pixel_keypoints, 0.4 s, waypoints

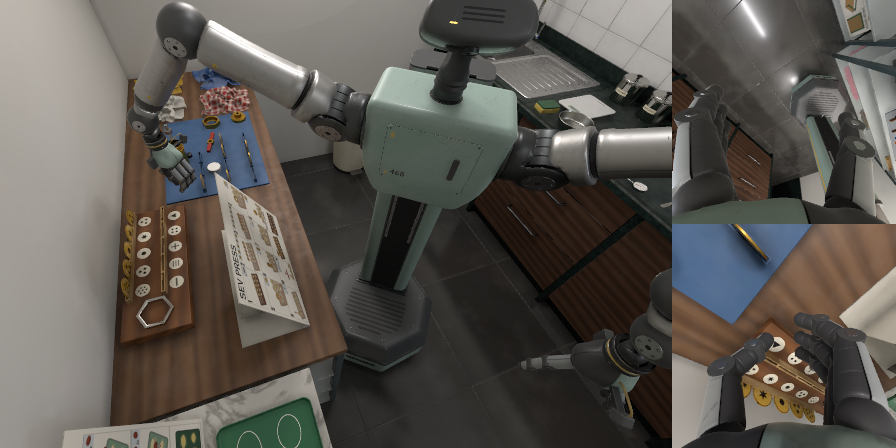R -514 -138 1080, 9 65 75, 92 24 -31, 23, tips 0 -21 145, 23 20 146, 0 19 147, -23 20 146. L 450 303 638, -4 61 79, -95 -28 16, 126, tips 0 76 145, 23 -74 147, 0 -74 147, -23 -74 147. Base. Camera 1706, 4 -61 -79

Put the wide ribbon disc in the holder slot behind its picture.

R338375544348418539363414550t500500500i500499500m500500500r500500500 L770704500689710500768749500 B500500500
